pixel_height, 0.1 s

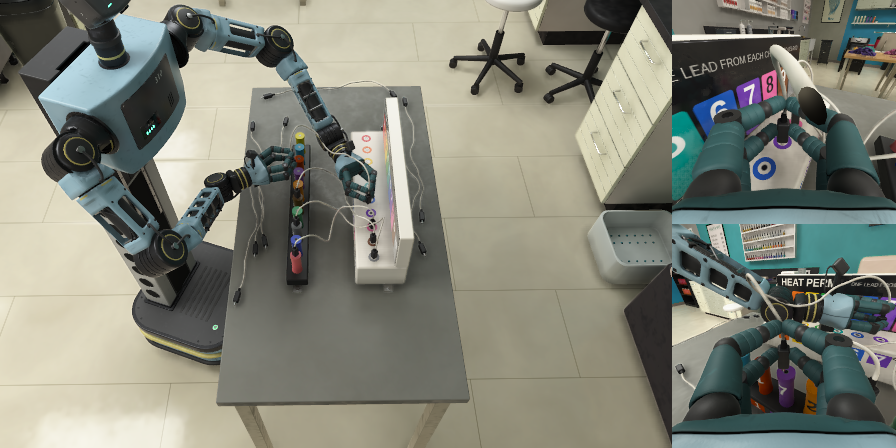R -132 1131 1035, 86 0 51, 51 2 -86, 0, tips 18 -8 128, 19 5 128, -19 11 131, -19 -13 130. L 86 1149 923, 48 9 -88, -88 -2 -48, 0, tips 17 8 128, 19 -6 127, -19 -13 131, -19 11 130. Base. Camera 1306, 0 82 58, 100 0 0

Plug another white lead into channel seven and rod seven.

R294155174495500501500t500520488i500470477m500461471r500539472 L370195157493499500500t501480488i500529478m500539471r500461471 B500500500
